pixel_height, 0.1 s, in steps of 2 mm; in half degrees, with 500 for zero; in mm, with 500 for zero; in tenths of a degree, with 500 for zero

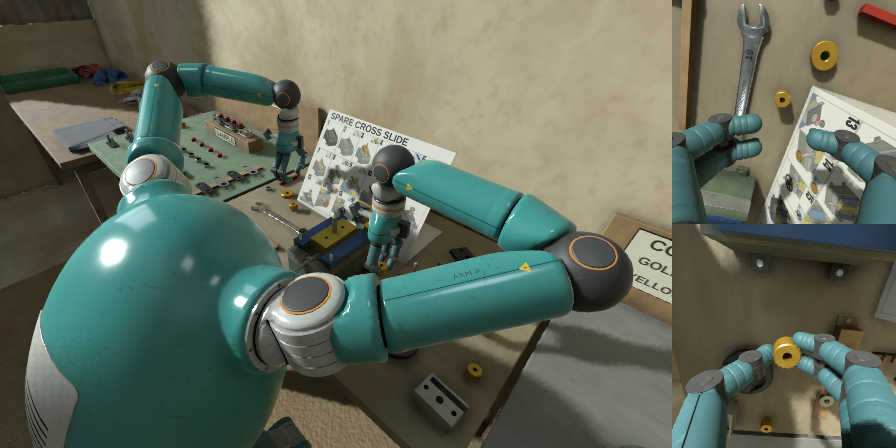R 103 502 512, 1 100 0, 57 0 82, 15, tips 0 -16 145, 12 16 146, -12 17 146. L -120 495 873, 0 100 0, 48 0 87, 36, tips 0 28 130, 12 -26 131, -12 -26 130. Base. Camera 1453, 1 61 79, 100 -2 0

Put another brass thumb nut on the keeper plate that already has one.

R368257483500455501485t500515493i500488495m500487495 L291176479t500501500i500500500m500501500 B500500500
